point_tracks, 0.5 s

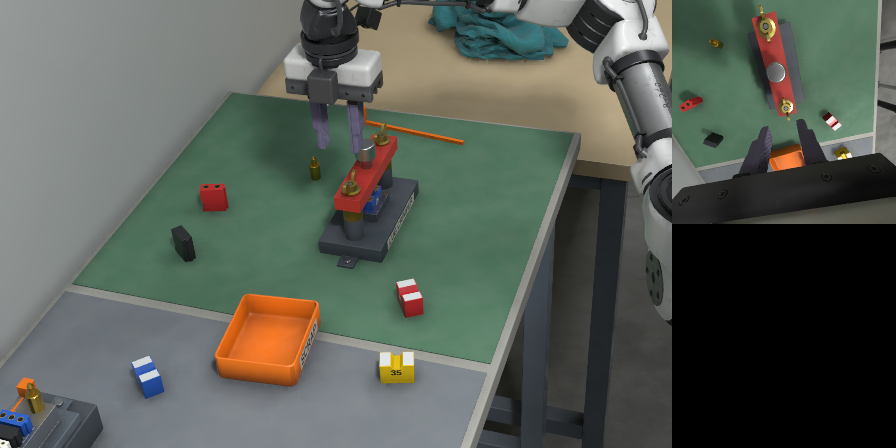R 5 -107 1413, 9 80 59, 93 14 -33, 34. Base. Camera 932, -8 -80 -59
0: (330.6, 54.1, 1.342)
1: (319.2, 136.1, 1.422)
2: (359.0, 141.2, 1.404)
base: (0.000, 0.000, 0.000)

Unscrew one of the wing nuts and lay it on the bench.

0: (339.8, 86.6, 1.373)
1: (328.0, 165.0, 1.453)
2: (367.1, 170.4, 1.435)
